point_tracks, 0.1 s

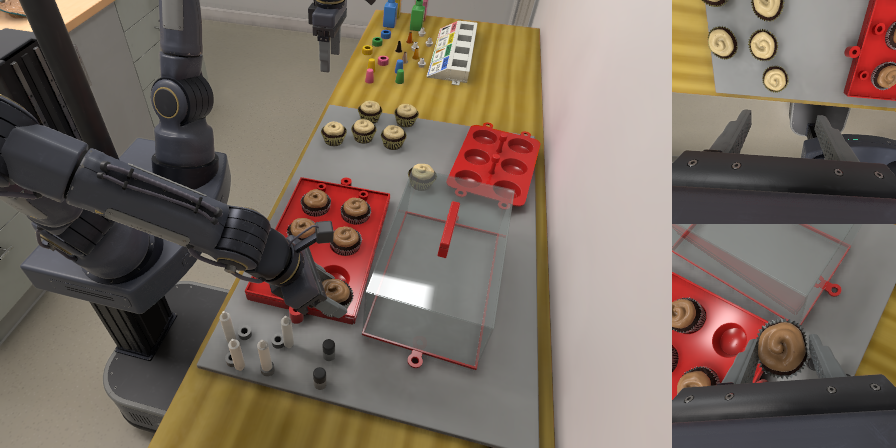R -6 119 816, 55 44 71, 30 69 -66, 57. L -13 -380 1110, -1 69 72, -26 70 -67, 75. Base. Camera 800, 0 -69 -72
0: (287.0, 266.5, 0.731)
1: (325.0, 276.3, 0.842)
2: (338.3, 312.3, 0.791)
10: (329.2, 2.9, 1.023)
11: (323.6, 66.5, 1.078)
12: (334.7, 47.1, 1.141)
base: (0.000, 0.000, 0.000)

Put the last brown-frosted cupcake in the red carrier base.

0: (290.2, 242.2, 0.764)
1: (322.0, 251.4, 0.880)
2: (340.5, 284.7, 0.828)
10: (329.1, 2.8, 1.023)
11: (323.6, 66.4, 1.078)
12: (334.7, 47.0, 1.141)
